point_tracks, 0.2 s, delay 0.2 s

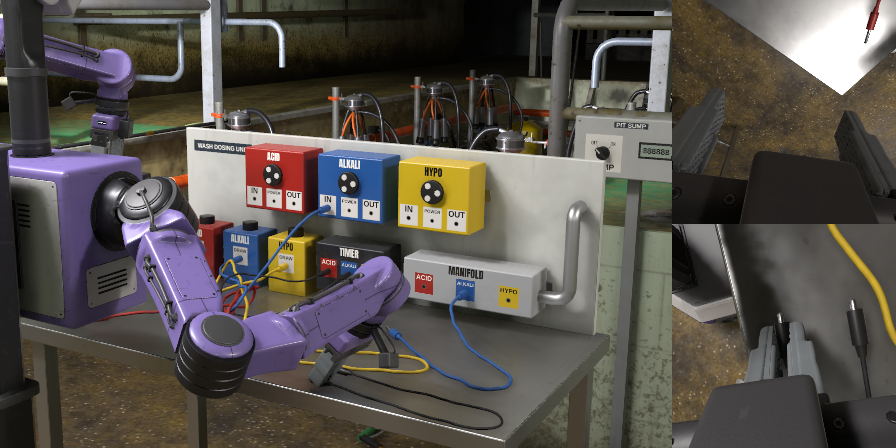R -23 251 1589, -44 74 50, 59 -18 78, 11. L -484 -112 2005, -14 96 23, -11 21 -97, 94. Base. Camera 610, 0 -98 -22
0: (353.6, 324.2, 1.529)
1: (315.2, 376.7, 1.577)
2: (326.6, 371.0, 1.601)
10: (109.8, 113.3, 1.977)
11: (95.2, 174.3, 1.949)
12: (113.8, 165.6, 2.060)
base: (0.000, 0.000, 0.000)

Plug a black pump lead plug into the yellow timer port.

0: (355.7, 279.3, 1.549)
1: (320.3, 331.1, 1.603)
2: (328.0, 328.0, 1.619)
10: (109.8, 113.3, 1.977)
11: (95.3, 174.3, 1.949)
12: (113.8, 165.5, 2.060)
